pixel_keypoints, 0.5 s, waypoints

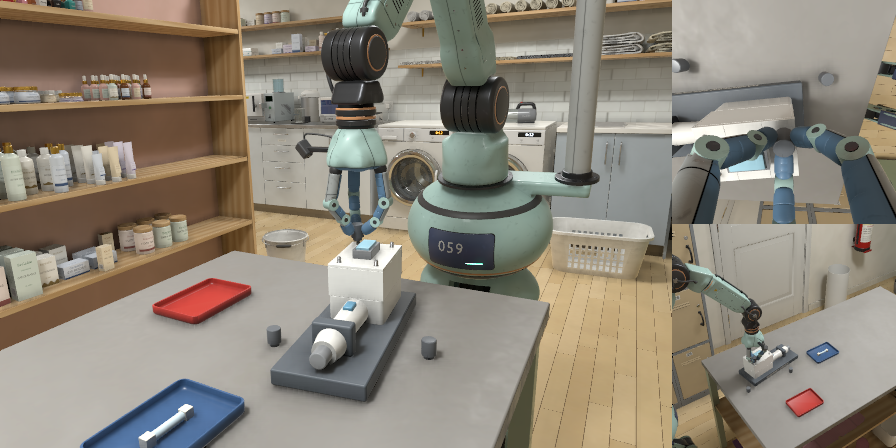R 33 1 795, 2 97 26, 83 -16 54, 14, tips 0 -15 146, 13 7 146, -13 7 146. Base. Camera 1145, -3 -97 -26

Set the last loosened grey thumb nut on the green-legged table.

R519384499515502504525498496t500508496i490494495m509495495 B500500500
